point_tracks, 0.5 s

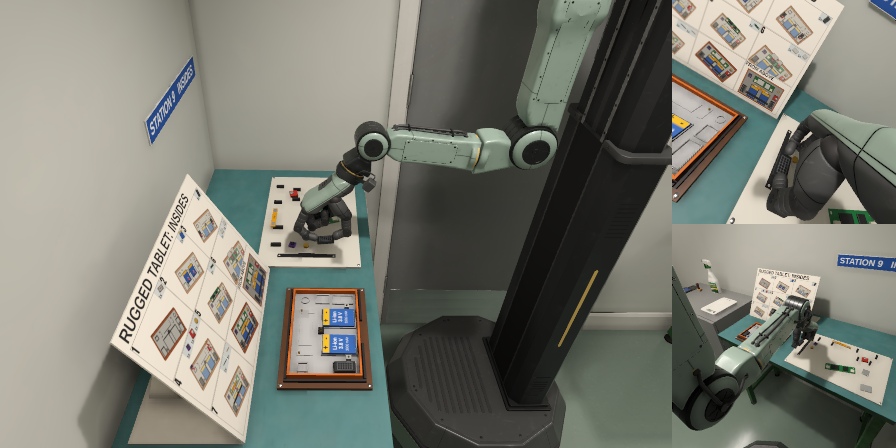R -25 37 1111, 9 86 50, -100 7 7, 19, tips 22 29 129, 23 82 131, 8 53 76, -14 51 68. Camera 761, 3 -79 -61
0: (318.9, 193.8, 1.051)
1: (332.8, 238.1, 1.110)
2: (316.3, 239.2, 1.113)
3: (0.022, 0.029, 0.129)
4: (0.023, 0.082, 0.131)
5: (0.008, 0.053, 0.076)
6: (-0.014, 0.051, 0.068)

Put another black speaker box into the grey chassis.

0: (329.7, 228.0, 0.970)
1: (342.7, 274.0, 1.028)
2: (331.7, 275.0, 1.031)
3: (0.023, 0.039, 0.126)
4: (0.024, 0.071, 0.126)
6: (-0.014, 0.051, 0.067)
